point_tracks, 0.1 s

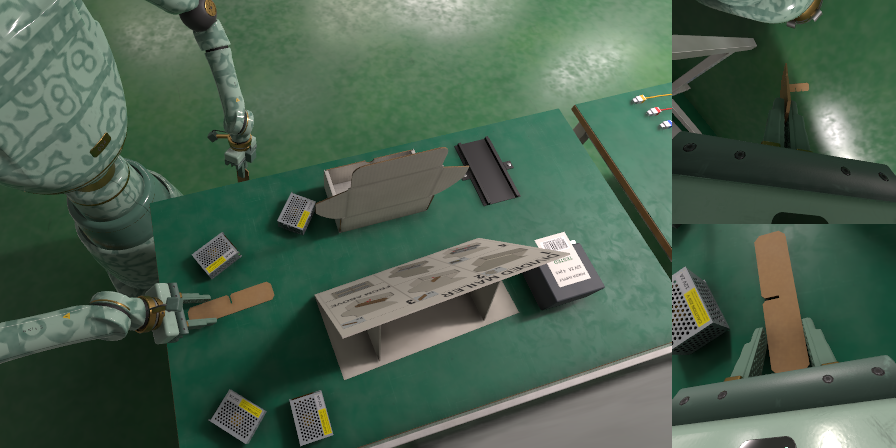R -281 188 923, 59 11 80, 37 85 -39, 43. L -302 -166 1371, -12 60 79, 39 -70 59, 3. Base. Camera 1737, 3 -43 -90
0: (154.3, 312.4, 0.827)
1: (202.2, 296.0, 0.935)
2: (209.4, 322.9, 0.910)
10: (239.4, 143.9, 1.276)
11: (243.4, 169.5, 1.377)
12: (239.8, 173.9, 1.364)
base: (0.000, 0.000, 0.000)

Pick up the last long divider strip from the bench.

0: (155.5, 312.4, 0.829)
1: (203.3, 297.3, 0.937)
2: (210.0, 322.4, 0.913)
10: (239.5, 144.0, 1.276)
11: (243.6, 169.5, 1.378)
12: (239.8, 174.0, 1.364)
